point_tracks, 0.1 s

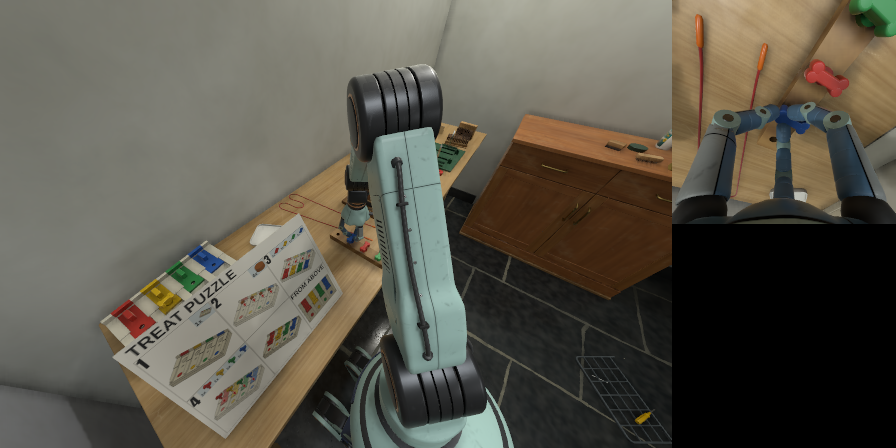R 65 40 821, 0 69 73, -62 57 -54, 12, tips 0 -15 145, 12 6 144, -12 6 144. Base. Camera 667, 0 -70 -72
0: (354.7, 210.2, 0.734)
1: (355.2, 231.4, 0.830)
2: (350.2, 236.6, 0.812)
3: (0.000, -0.015, 0.145)
4: (0.012, 0.006, 0.144)
5: (-0.012, 0.006, 0.144)
base: (0.000, 0.000, 0.000)

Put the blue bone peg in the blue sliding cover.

0: (354.2, 205.3, 0.719)
1: (353.8, 228.5, 0.811)
2: (350.6, 231.8, 0.801)
3: (0.000, -0.010, 0.142)
4: (0.003, 0.002, 0.140)
5: (-0.004, 0.002, 0.140)
